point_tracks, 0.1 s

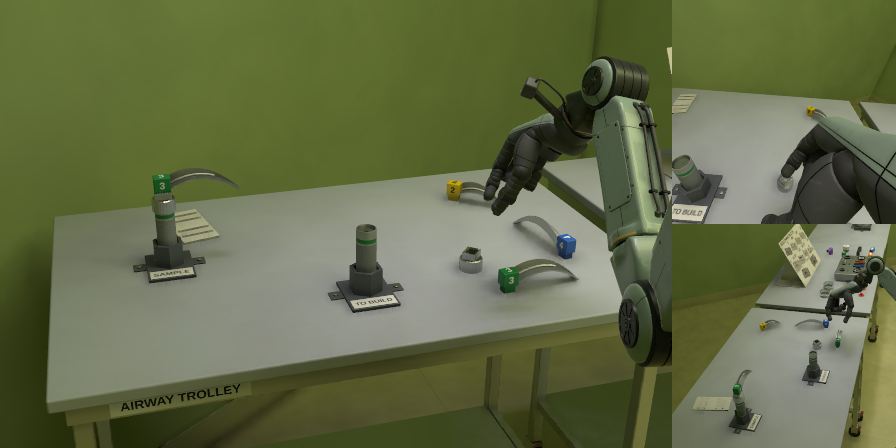R 247 -41 1363, -48 84 27, -1 -32 95, 32, tips 20 21 148, 20 91 150, 8 52 89, -14 48 79. Base. Camera 697, -1 -91 -41
0: (536.8, 129.1, 1.330)
1: (498.1, 201.0, 1.338)
2: (491.9, 191.5, 1.387)
3: (0.020, 0.021, 0.148)
4: (0.020, 0.091, 0.150)
5: (0.008, 0.052, 0.089)
6: (-0.014, 0.048, 0.079)
base: (0.000, 0.000, 0.000)

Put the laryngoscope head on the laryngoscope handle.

0: (506.4, 131.1, 1.366)
1: (483.3, 206.8, 1.382)
2: (479.9, 196.7, 1.431)
6: (-0.014, 0.048, 0.080)
